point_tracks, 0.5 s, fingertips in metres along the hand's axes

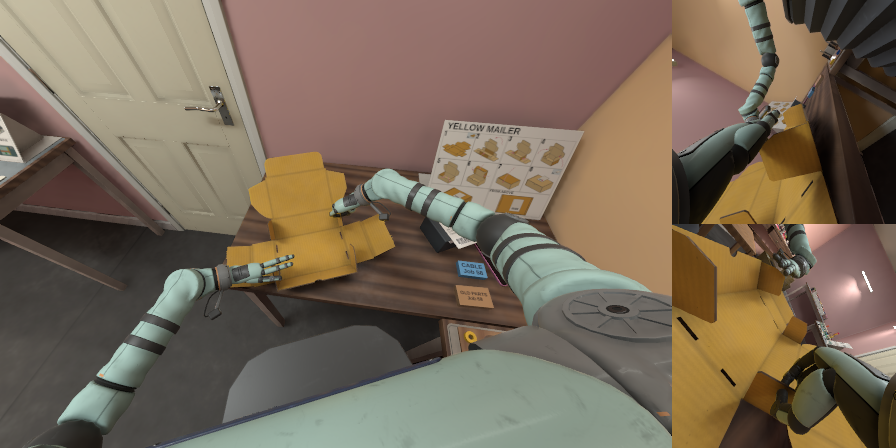R 12 -27 742, -16 34 92, -98 8 -20, 0, tips 13 32 89, 16 44 90, 5 38 52. L -183 141 644, 42 18 89, -83 47 29, 26, tips 47 -87 62, 23 -122 80, 3 -129 85. Base. Head -14 52. Camera 1454, 1 -58 -81
0: (346.3, 198.8, 0.631)
1: (341.6, 214.6, 0.744)
2: (335.7, 215.1, 0.740)
3 thumb: (0.013, 0.032, 0.089)
4 index: (0.016, 0.044, 0.090)
5 middle: (0.005, 0.038, 0.052)
10: (237.6, 272.5, 0.537)
11: (265.3, 275.1, 0.651)
12: (277.2, 268.7, 0.638)
13 thumb: (0.047, -0.087, 0.062)
14 index: (0.023, -0.122, 0.080)
15 middle: (0.003, -0.129, 0.085)
base: (0.000, 0.000, 0.000)
head: (-0.244, 0.908)

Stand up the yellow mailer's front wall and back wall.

0: (347.8, 208.7, 0.623)
1: (342.5, 221.4, 0.738)
2: (336.6, 222.0, 0.734)
3 thumb: (0.016, 0.045, 0.083)
4 index: (0.019, 0.031, 0.079)
10: (237.6, 272.6, 0.538)
11: (265.3, 275.2, 0.651)
12: (277.1, 268.9, 0.638)
15 middle: (0.004, -0.129, 0.086)
